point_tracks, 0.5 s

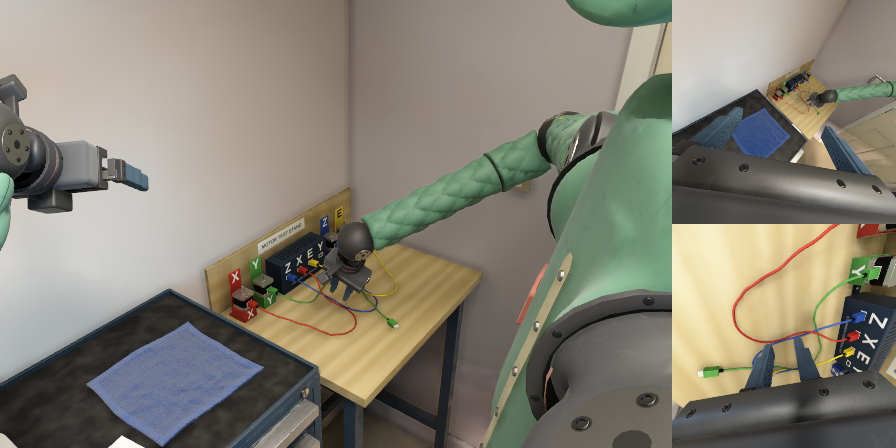R 11 172 1384, -17 64 75, -82 -52 26, 29. L -307 -48 695, 9 12 99, 99 -9 -7, 110. Base. Camera 887, -1 -88 -47
0: (348.0, 263.1, 1.293)
1: (347.1, 295.9, 1.377)
2: (331.4, 285.4, 1.390)
10: (34.7, 164.7, 0.576)
11: (143.3, 180.6, 0.690)
12: (45.5, 190.6, 0.700)
base: (0.000, 0.000, 0.000)

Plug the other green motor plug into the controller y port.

0: (362.6, 261.8, 1.295)
1: (364.1, 295.0, 1.377)
2: (345.5, 290.3, 1.380)
10: (34.7, 164.9, 0.576)
11: (143.3, 180.6, 0.690)
12: (45.5, 190.7, 0.700)
